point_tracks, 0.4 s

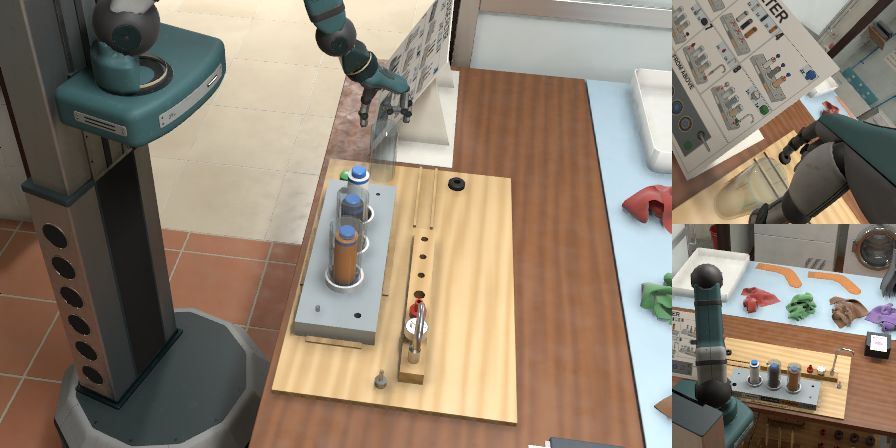R 103 -216 1665, -3 75 66, 98 -11 16, 50, tips 15 2 125, 15 91 125, 6 43 75. Base. Camera 1096, 3 -75 -66
0: (389.1, 66.9, 1.586)
1: (368.3, 119.5, 1.659)
2: (401.5, 116.6, 1.671)
3: (0.015, 0.002, 0.125)
4: (0.015, 0.091, 0.125)
5: (0.006, 0.043, 0.075)
base: (0.000, 0.000, 0.000)

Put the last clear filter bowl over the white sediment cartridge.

0: (387.8, 77.8, 1.602)
1: (369.1, 129.3, 1.677)
2: (398.2, 126.7, 1.687)
3: (0.015, 0.007, 0.125)
4: (0.015, 0.083, 0.125)
5: (0.006, 0.043, 0.074)
